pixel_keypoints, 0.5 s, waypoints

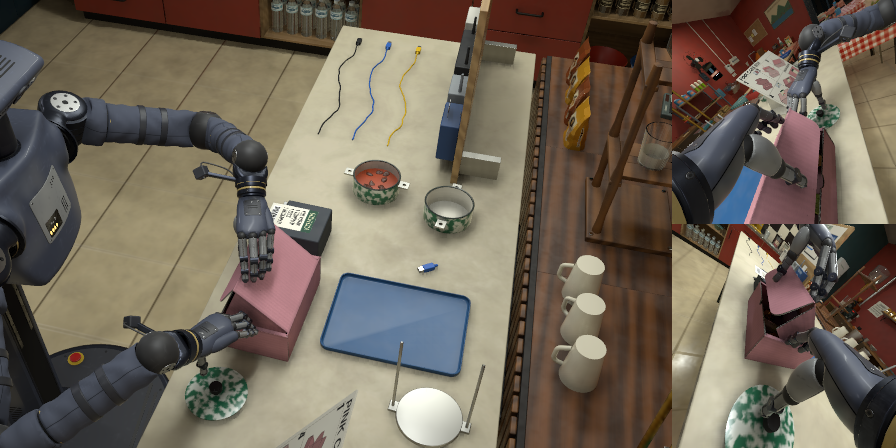R -224 244 1476, 16 54 82, 59 -72 36, 96, tips 15 -12 123, 21 107 124, 4 110 124, -13 107 122, -28 104 102. L -185 82 1522, -6 92 39, -19 -40 90, 92, tips 18 7 125, 20 -100 126, 4 -99 125, -12 -95 122, -27 -91 108. Base. Camera 1280, 3 -72 -69

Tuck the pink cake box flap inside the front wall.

R372645506369719504404656505t500500500i501500500m501479504r500499500l500500500 L402486525413556518406584511t494501499i500500499m500501500r500500500l500499500 B500500500
